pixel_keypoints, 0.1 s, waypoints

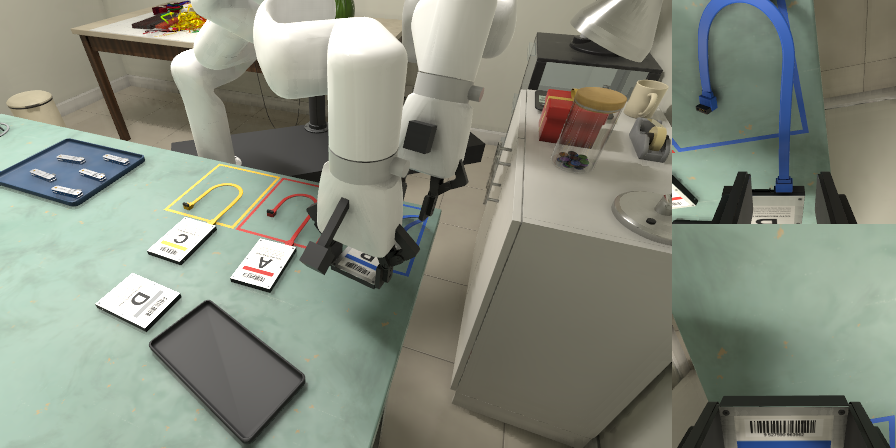R 30 51 530, 0 77 64, -84 -35 43, 69. L 118 -38 589, -16 90 41, 84 35 -43, 39. Camera 462, -1 -77 -64

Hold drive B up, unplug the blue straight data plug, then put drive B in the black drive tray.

R525447499547571504497538496 L590377510584500513555483506
